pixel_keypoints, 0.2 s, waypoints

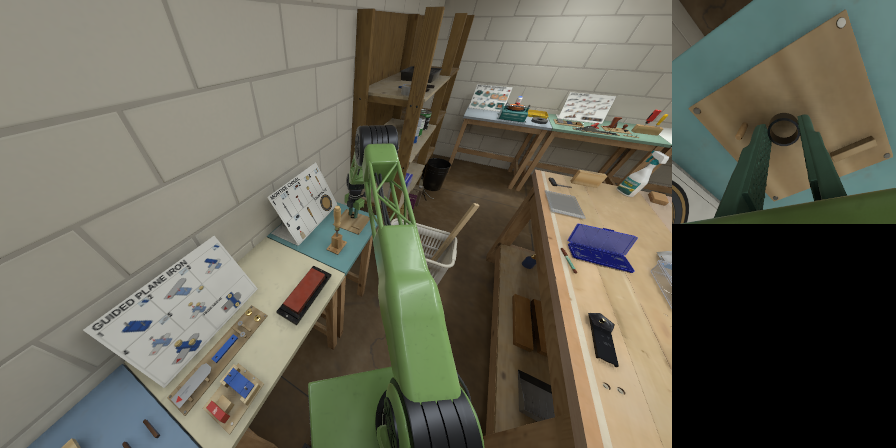R 103 -46 1347, -1 75 67, 71 47 -52, 29. Base. Head -9 42. Camera 884, 0 -75 -67

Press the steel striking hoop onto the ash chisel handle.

R516457472514481468517483479 B500500500
